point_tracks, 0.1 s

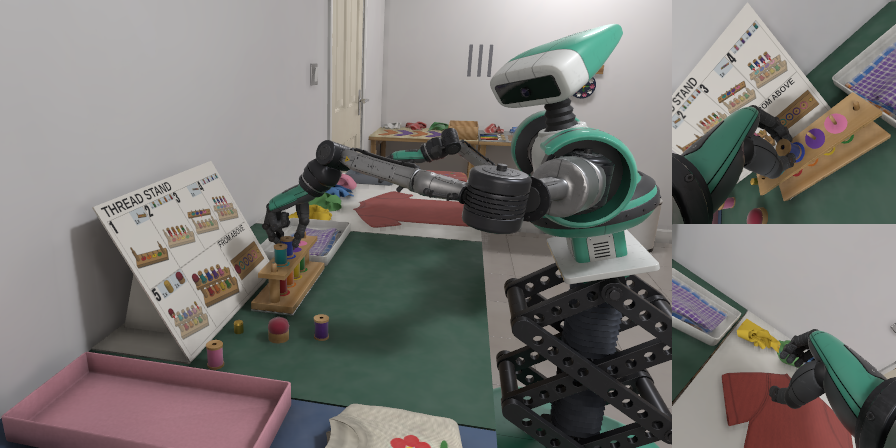R 169 -126 1642, -39 84 38, -87 -47 15, 47, tips 14 16 124, 21 78 125, 4 78 125, -13 78 122, -28 80 110. L -103 34 1133, -5 95 30, 95 14 -28, 17, tips 15 -30 124, 23 -61 126, 6 -63 125, -10 -43 56, -22 -42 51. Base. Camera 496, 1 -95 -30
0: (406.5, 147.7, 1.596)
1: (399.0, 187.3, 1.637)
2: (379.9, 177.3, 1.647)
3: (0.014, 0.016, 0.124)
4: (0.021, 0.078, 0.125)
5: (0.004, 0.078, 0.125)
6: (-0.013, 0.078, 0.122)
7: (-0.028, 0.080, 0.110)
10: (287.7, 184.5, 1.096)
11: (294.7, 240.4, 1.128)
12: (278.5, 237.8, 1.138)
13: (0.015, -0.030, 0.124)
14: (0.023, -0.061, 0.126)
15: (0.006, -0.063, 0.125)
16: (-0.010, -0.043, 0.056)
17: (-0.022, -0.042, 0.051)
base: (0.000, 0.000, 0.000)

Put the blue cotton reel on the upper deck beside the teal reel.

3: (0.015, 0.016, 0.124)
6: (-0.012, 0.079, 0.122)
7: (-0.028, 0.079, 0.110)
10: (287.6, 185.6, 1.097)
11: (291.3, 241.0, 1.131)
12: (281.7, 239.4, 1.137)
13: (0.018, -0.055, 0.115)
14: (0.021, -0.046, 0.120)
15: (0.005, -0.052, 0.120)
16: (-0.011, -0.042, 0.056)
17: (-0.021, -0.042, 0.051)
